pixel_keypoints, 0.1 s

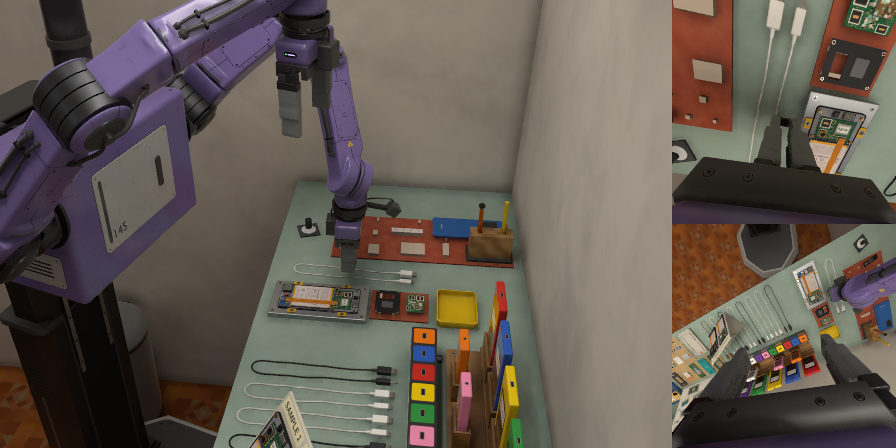R -43 -164 1063, 0 83 56, 39 -52 76, 94. L 27 82 1493, 0 82 57, -11 56 -82, 13. Base. Camera 955, 0 -83 -56

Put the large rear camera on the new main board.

R469217500 L509512470508590472509578469 B500500500
